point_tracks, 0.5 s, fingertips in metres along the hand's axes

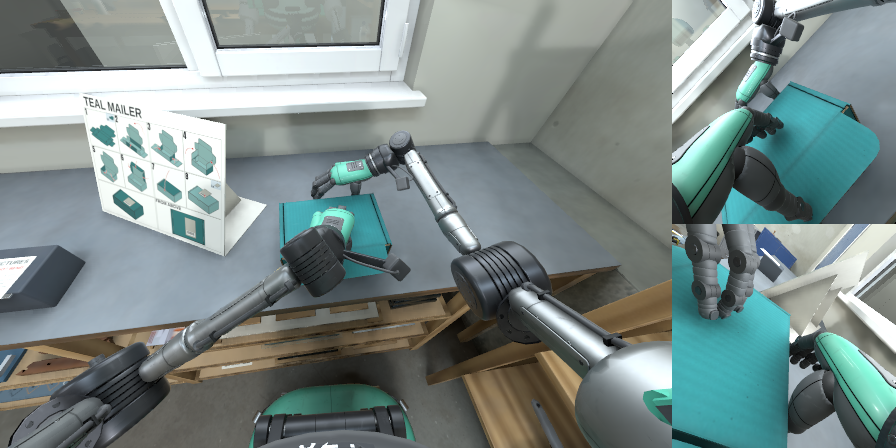R -8 -60 614, -35 61 71, -93 -14 -34, 80, tips 15 -1 124, 21 94 126, 4 94 125, -12 95 122, -27 93 108. L 13 44 480, 3 46 89, -19 88 -44, 96, tips 15 12 122, 21 -106 124, 4 -106 126, -13 -107 121, -28 -102 104. Base. Head -4 40. Camera 1256, 1 -65 -76
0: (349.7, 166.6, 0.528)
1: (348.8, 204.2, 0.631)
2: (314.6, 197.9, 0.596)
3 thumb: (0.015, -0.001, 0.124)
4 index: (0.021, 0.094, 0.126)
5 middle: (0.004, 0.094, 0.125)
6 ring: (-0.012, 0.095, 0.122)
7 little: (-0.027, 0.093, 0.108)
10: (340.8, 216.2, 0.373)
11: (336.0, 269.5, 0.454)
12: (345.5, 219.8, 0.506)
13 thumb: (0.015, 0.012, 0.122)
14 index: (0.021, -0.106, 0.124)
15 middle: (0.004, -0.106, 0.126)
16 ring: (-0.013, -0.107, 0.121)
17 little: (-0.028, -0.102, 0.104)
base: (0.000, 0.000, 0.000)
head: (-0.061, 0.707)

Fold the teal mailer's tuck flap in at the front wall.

0: (349.8, 166.5, 0.529)
1: (348.8, 204.1, 0.631)
2: (314.7, 197.8, 0.597)
3 thumb: (0.016, 0.000, 0.124)
4 index: (0.021, 0.094, 0.125)
5 middle: (0.004, 0.095, 0.125)
7 little: (-0.028, 0.095, 0.107)
10: (340.5, 217.1, 0.376)
11: (335.9, 269.5, 0.458)
12: (345.3, 219.8, 0.508)
13 thumb: (0.016, 0.008, 0.123)
16 ring: (-0.013, -0.107, 0.122)
17 little: (-0.028, -0.105, 0.102)
